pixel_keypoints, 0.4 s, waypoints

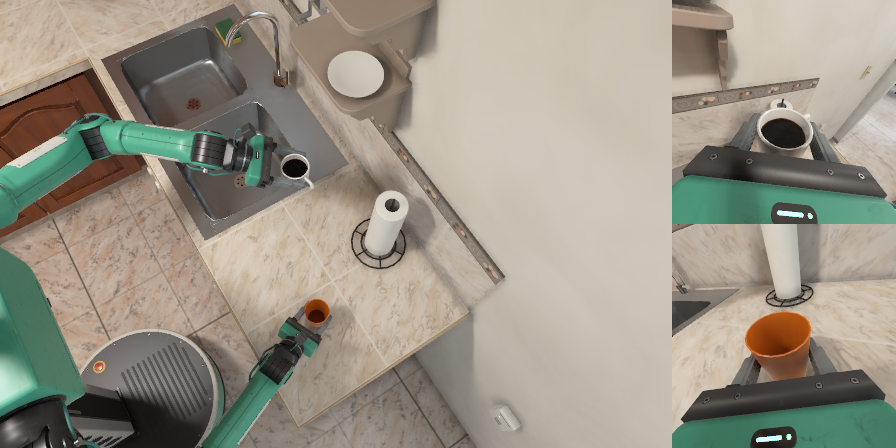R -52 254 1478, 50 -59 63, 83 53 -17, 63. L -86 -127 1209, 93 17 33, -3 92 -39, 68. Camera 1519, 5 -38 -92

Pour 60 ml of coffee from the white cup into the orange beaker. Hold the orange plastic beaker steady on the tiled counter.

R458677501470620501492642502 L412455537456500534462456531
